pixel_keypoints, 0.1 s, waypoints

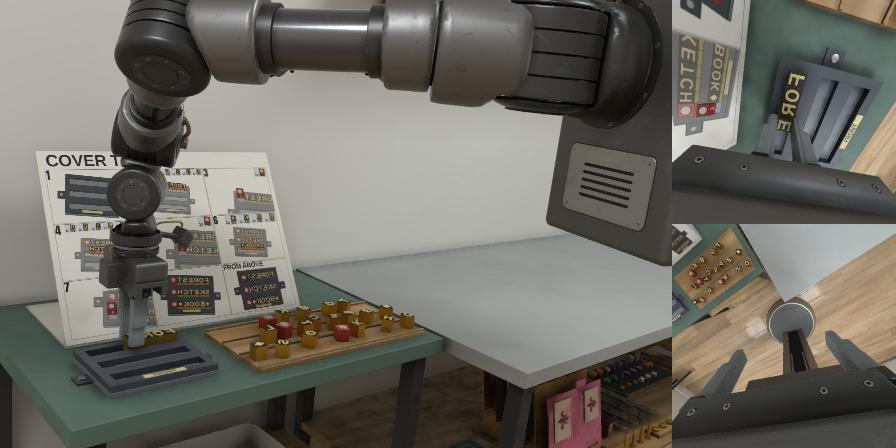R 341 -205 1009, -10 97 21, 92 1 39, 110. L -290 157 1009, -10 97 21, 64 22 -73, 20. Camera 430, 10 -97 -21

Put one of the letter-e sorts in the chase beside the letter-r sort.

R751154500 L302545503302669510296662495
